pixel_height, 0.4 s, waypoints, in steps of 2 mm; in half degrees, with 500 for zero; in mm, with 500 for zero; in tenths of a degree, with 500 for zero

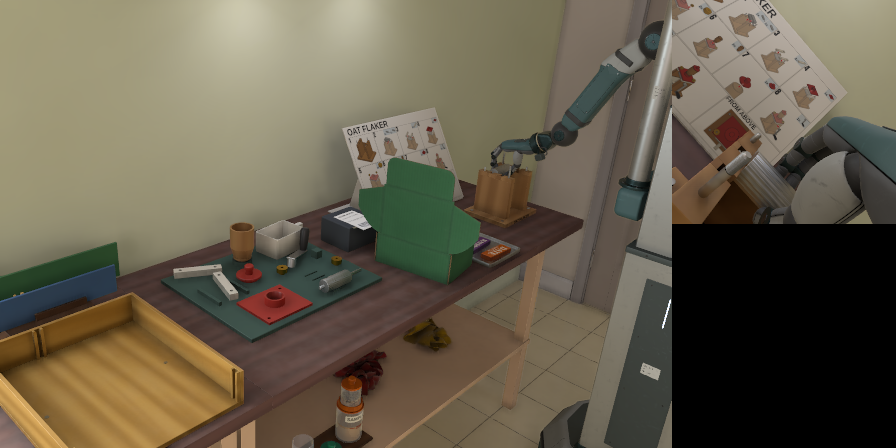R 555 669 2014, -22 94 27, -74 -34 58, 29, tips 17 24 124, 21 69 126, 5 68 125. Base. Camera 1613, 2 40 92, 100 -5 0

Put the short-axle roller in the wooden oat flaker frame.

R500169472500501500507t500495500i500505500m500504500 B500500500
